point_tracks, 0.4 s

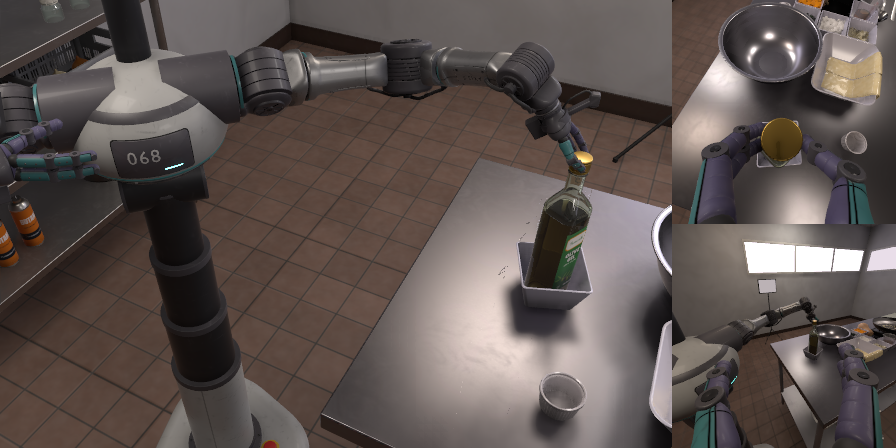R -273 -82 652, 78 -33 53, 62 48 -62, 83, tips 0 -50 96, 8 49 97, -8 49 97. L 369 -96 964, 60 69 41, -24 64 -73, 26, tips 0 17 95, 8 -20 96, -8 -20 96. Camera 863, -1 -75 -66
0: (-61.7, 177.3, 0.589)
1: (51.0, 123.7, 0.684)
2: (87.6, 164.0, 0.620)
3: (0.000, -0.050, 0.096)
4: (0.008, 0.049, 0.097)
5: (-0.008, 0.049, 0.097)
10: (541.4, 98.8, 0.916)
11: (579.4, 168.2, 0.948)
12: (578.1, 151.1, 0.981)
13: (0.000, 0.017, 0.095)
14: (0.008, -0.020, 0.096)
15: (-0.008, -0.020, 0.096)

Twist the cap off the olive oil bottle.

0: (-61.3, 177.5, 0.589)
1: (51.5, 123.9, 0.684)
2: (88.2, 164.2, 0.620)
10: (547.0, 111.8, 0.893)
11: (584.1, 167.1, 0.953)
12: (574.3, 155.3, 0.977)
13: (0.000, 0.001, 0.089)
14: (0.008, -0.005, 0.093)
15: (-0.008, -0.007, 0.093)
